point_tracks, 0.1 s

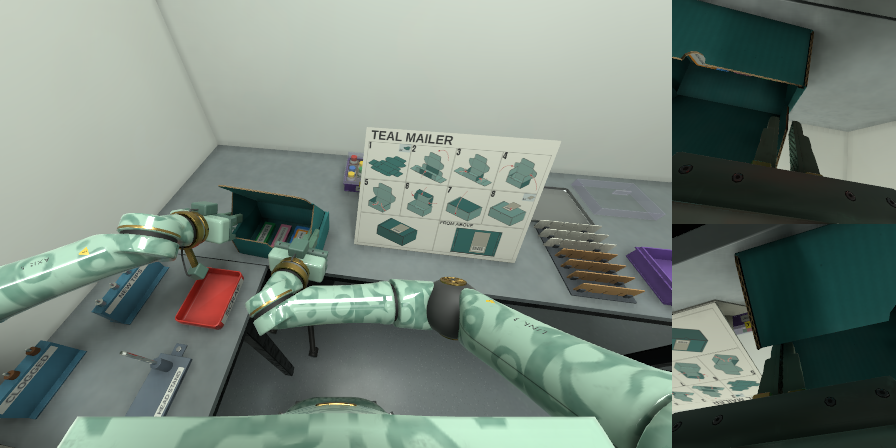R -54 25 550, 23 -53 82, -97 -19 15, 2. L -245 -15 550, 18 -18 97, -97 -18 14, 14. Base. Head 0 50. Camera 531, 0 -64 -77
0: (293.6, 268.4, 0.452)
1: (316.8, 234.4, 0.548)
2: (308.0, 232.7, 0.551)
10: (193.7, 226.7, 0.434)
11: (225.9, 215.6, 0.553)
12: (238.8, 218.1, 0.548)
base: (0.000, 0.000, 0.000)
head: (0.000, 0.871)

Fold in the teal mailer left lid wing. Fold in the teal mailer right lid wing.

0: (293.3, 268.3, 0.452)
1: (316.4, 234.4, 0.549)
2: (308.3, 232.7, 0.552)
10: (188.0, 227.8, 0.422)
11: (222.2, 216.4, 0.540)
12: (235.4, 218.9, 0.536)
